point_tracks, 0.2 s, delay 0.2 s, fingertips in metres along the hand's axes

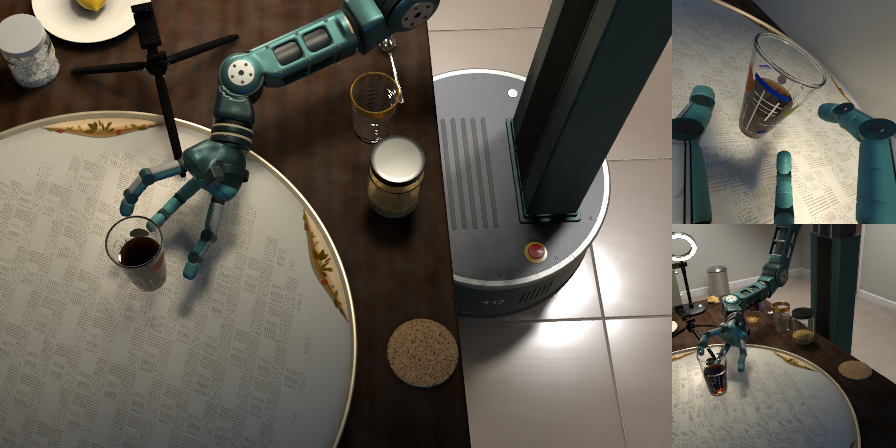R -257 3 1350, -72 69 5, -64 -70 32, 100, tips 0 -88 152, 44 25 153, -32 18 152. Camera 1294, 0 -42 -91
0: (214.2, 166.8, 1.344)
1: (178.5, 255.5, 1.331)
2: (129.3, 196.3, 1.370)
3 thumb: (0.000, -0.088, 0.152)
4 index: (0.044, 0.025, 0.153)
5 middle: (-0.032, 0.018, 0.152)

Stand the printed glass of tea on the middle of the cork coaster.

0: (200.3, 185.7, 1.340)
1: (164.4, 274.8, 1.327)
2: (115.6, 215.1, 1.366)
3 thumb: (0.000, -0.087, 0.151)
4 index: (0.044, 0.026, 0.153)
5 middle: (-0.032, 0.018, 0.153)
